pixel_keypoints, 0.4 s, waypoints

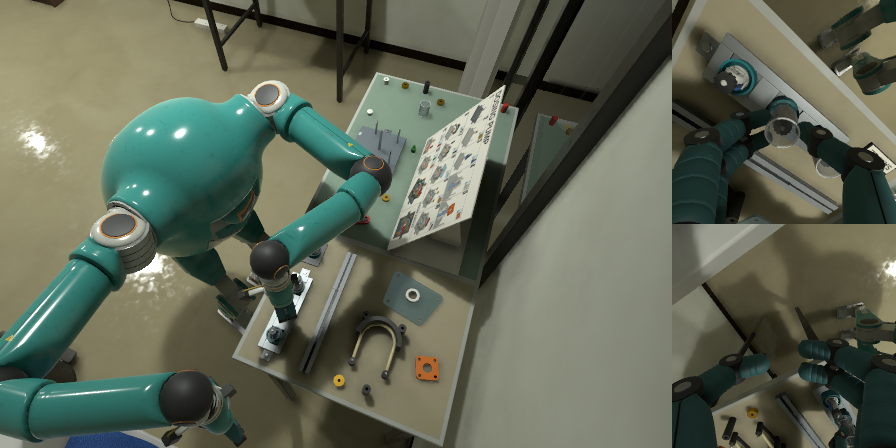R -208 363 771, 1 51 86, -67 -64 38, 24, tips 0 -21 130, 12 20 131, -12 20 131. L -118 184 939, 1 51 86, -28 -83 49, 23, tips 0 20 145, 12 -20 146, -12 -19 146. Base. Camera 965, 0 -51 -86

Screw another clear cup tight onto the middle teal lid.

R374772500397796500384768500t500501500i500499500m500500500 L442588500451610496446626504t500485495i500513495m500511496 B500500500
